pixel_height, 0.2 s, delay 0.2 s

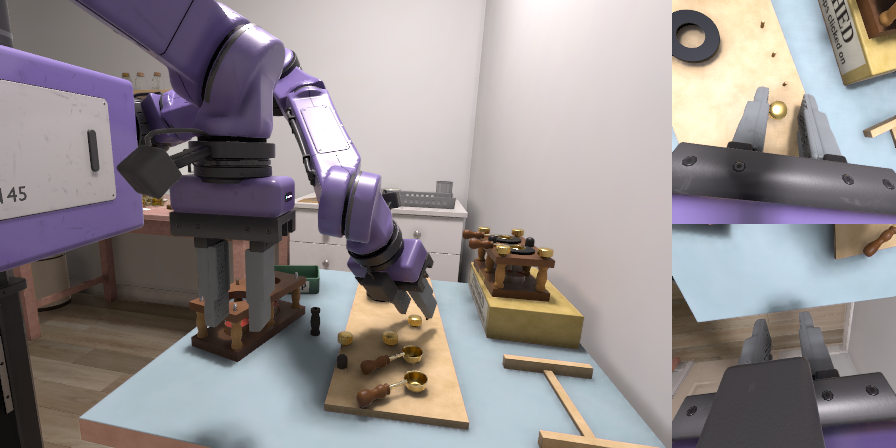R -86 147 314, 0 100 0, 98 0 -18, 31. L 122 218 503, 50 76 43, 77 -15 -62, 31. Base. Camera 263, 0 20 98, 100 -2 0

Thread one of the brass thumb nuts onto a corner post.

R237309116 L415294059467477516500 B500500500
